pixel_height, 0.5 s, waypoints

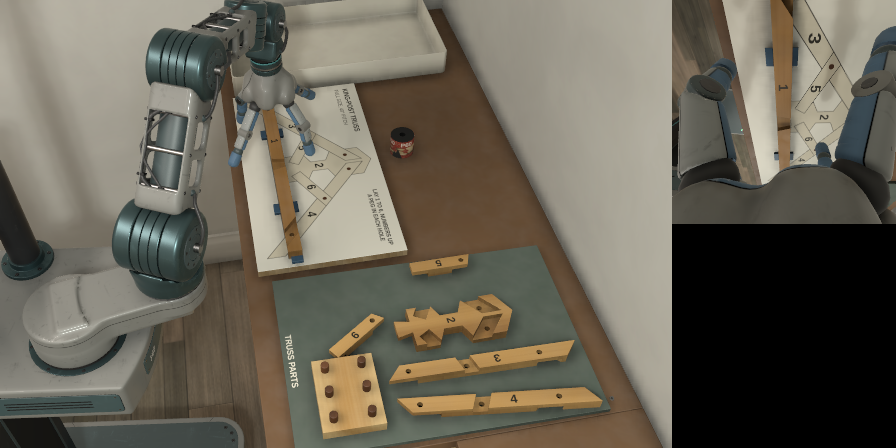R -142 1029 1218, 2 100 1, 81 -1 -58, 156, tips 0 -87 158, 123 0 139, 0 88 158, -123 0 139. Base. Camera 1115, -1 73 68, 100 2 0

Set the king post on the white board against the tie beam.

R288129127529510481461t500522499i501500499m500479499r499500499 B500500500
